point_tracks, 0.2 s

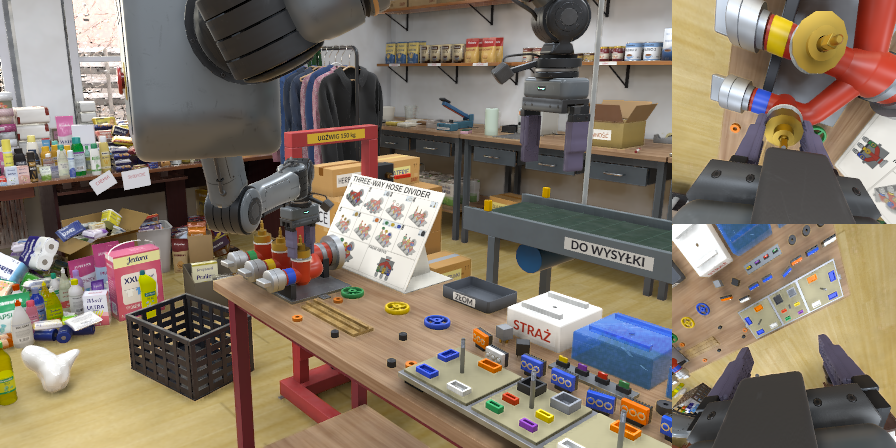R 336 -103 972, 2 97 25, 34 23 -91, 94. L -91 70 1621, 2 97 25, 71 -19 68, 49. Base. Camera 606, -2 -97 -25
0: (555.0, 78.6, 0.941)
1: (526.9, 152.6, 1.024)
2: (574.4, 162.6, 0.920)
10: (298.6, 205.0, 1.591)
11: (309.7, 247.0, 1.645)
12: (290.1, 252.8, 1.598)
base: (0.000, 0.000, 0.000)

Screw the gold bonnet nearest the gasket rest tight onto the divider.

0: (554.9, 78.7, 0.942)
1: (526.8, 152.6, 1.025)
2: (574.2, 162.7, 0.921)
10: (298.5, 204.4, 1.592)
11: (310.7, 248.0, 1.631)
12: (289.0, 250.4, 1.613)
